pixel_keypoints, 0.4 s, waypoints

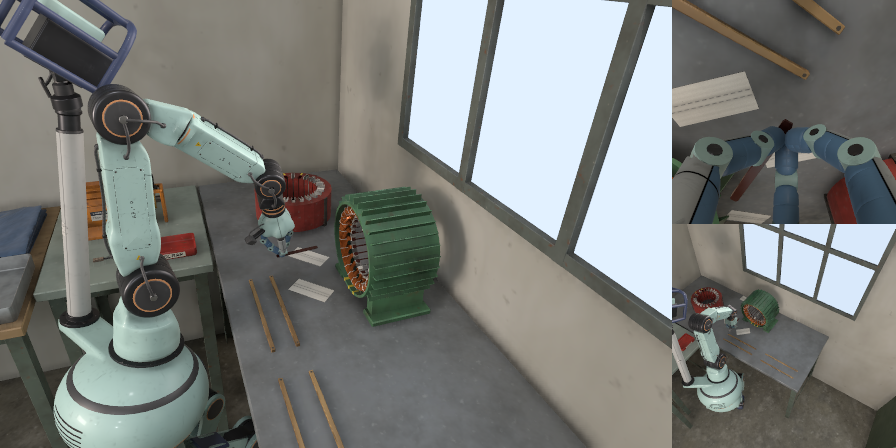R -152 73 1274, 3 72 70, -36 -64 68, 0, tips 0 -8 146, 7 6 145, -5 5 146. Base. Camera 810, 2 -87 -50

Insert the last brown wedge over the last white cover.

R457521455462572458460564459t500508496i493495496m509492494 B500500500
